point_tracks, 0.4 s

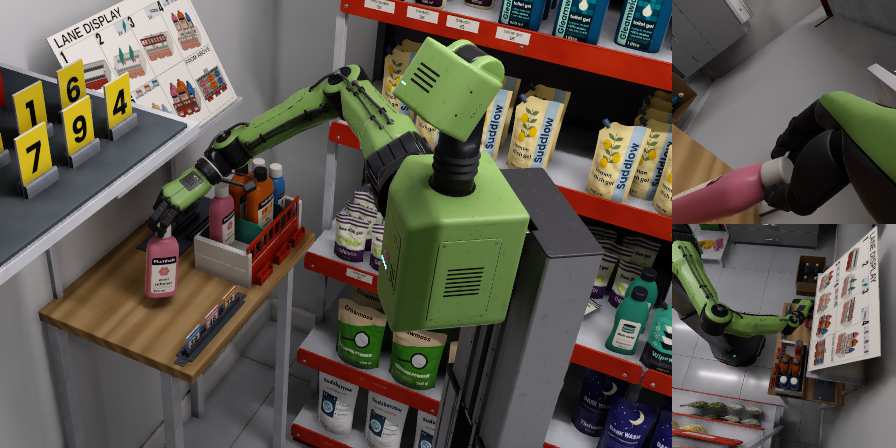R -362 8 1777, -55 71 44, -46 17 -87, 25, tips 15 24 124, 24 64 126, 6 65 125, -10 43 56. Base. Camera 2125, 7 -81 -58
0: (190.5, 185.3, 1.724)
1: (170.4, 225.1, 1.796)
2: (156.8, 228.9, 1.757)
3: (0.015, 0.024, 0.124)
4: (0.024, 0.064, 0.126)
5: (0.006, 0.065, 0.125)
6: (-0.010, 0.043, 0.056)
base: (0.000, 0.000, 0.000)

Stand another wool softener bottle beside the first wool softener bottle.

0: (209.3, 165.3, 1.743)
1: (186.2, 211.7, 1.792)
2: (180.9, 214.5, 1.763)
3: (0.016, 0.041, 0.120)
4: (0.023, 0.055, 0.123)
5: (0.006, 0.058, 0.123)
